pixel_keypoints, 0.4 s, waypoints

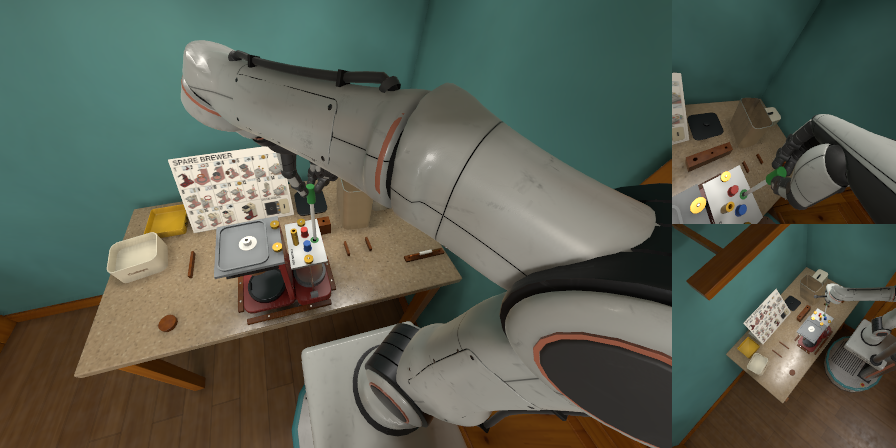R -61 -88 579, 0 65 76, 72 -53 45, 9, tips 22 50 176, 35 80 178, 9 81 178, -15 61 79, -31 60 72. Base. Camera 827, 0 -64 -77

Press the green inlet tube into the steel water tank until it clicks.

R468379511469450512476444505t504524492i497488495m499489495r500501500l501500500 B500500500
